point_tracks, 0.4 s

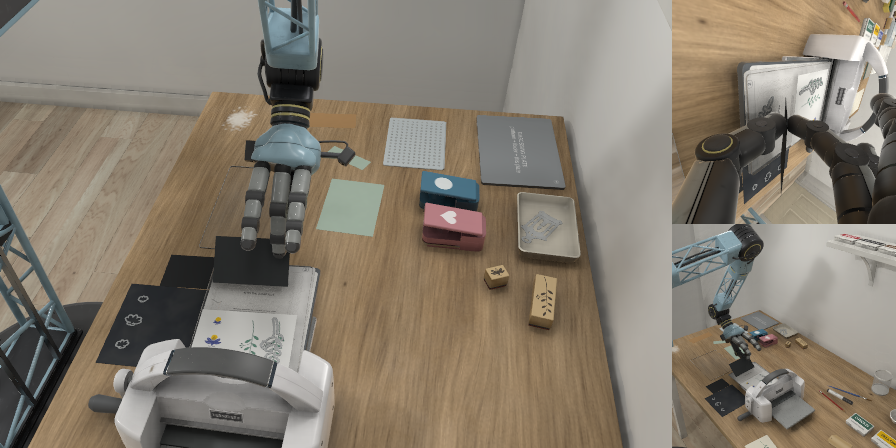R -82 27 955, -7 99 -8, -6 -9 -99, 0, tips 0 -9 177, 30 96 176, 0 12 179, -30 96 176. Camera 1557, -1 -71 -70
0: (286.1, 162.4, 0.965)
1: (281.3, 241.5, 0.965)
2: (279.3, 240.7, 0.945)
3: (0.000, -0.009, 0.177)
4: (0.030, 0.096, 0.176)
5: (0.000, 0.012, 0.179)
6: (-0.030, 0.096, 0.176)

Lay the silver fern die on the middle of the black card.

0: (295.1, 163.5, 0.955)
1: (289.8, 243.3, 0.954)
2: (288.1, 242.4, 0.934)
3: (0.000, 0.004, 0.171)
4: (0.030, 0.095, 0.176)
5: (0.000, -0.006, 0.171)
6: (-0.030, 0.095, 0.176)
